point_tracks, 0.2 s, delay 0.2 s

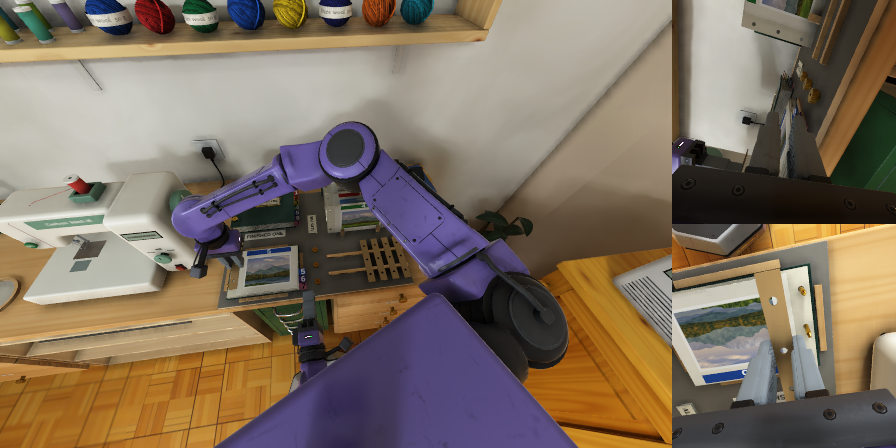R -281 107 625, 1 59 80, -99 11 -7, 20. L -74 202 619, -13 -80 58, 9 58 81, 14. Base. Head -31 54. Camera 1424, 0 -59 -81
0: (215.4, 238.1, 0.529)
1: (241.5, 260.4, 0.627)
2: (226.8, 262.2, 0.624)
10: (311.3, 344.7, 0.549)
11: (309.3, 298.0, 0.633)
12: (307.0, 294.2, 0.605)
base: (0.000, 0.000, 0.000)
head: (-0.546, 0.939)

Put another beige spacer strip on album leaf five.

0: (208.6, 242.7, 0.552)
1: (233.0, 263.6, 0.650)
2: (221.8, 265.0, 0.648)
10: (311.2, 344.7, 0.549)
11: (309.2, 298.0, 0.633)
12: (306.9, 294.2, 0.605)
base: (0.000, 0.000, 0.001)
